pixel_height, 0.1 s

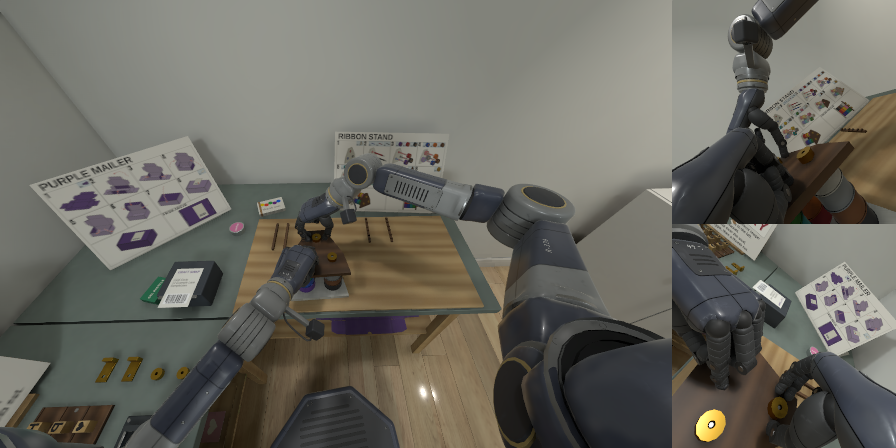R -55 478 399, 0 100 1, -100 0 7, 31, tips 15 24 124, 24 70 125, 7 70 125, -10 41 66, -21 39 59. L -54 488 316, 21 81 55, -29 59 -75, 0, tips 21 -44 80, 17 -51 125, 6 -44 75, -10 -40 66, -23 -38 59. Base. Camera 642, 0 73 68, 100 0 0

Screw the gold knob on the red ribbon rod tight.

R316235162500452499501t500500500m500500500r500500500l500500500 L314265140497500502500t500500500i501505498m500500500r500500500l500500500 B500500500
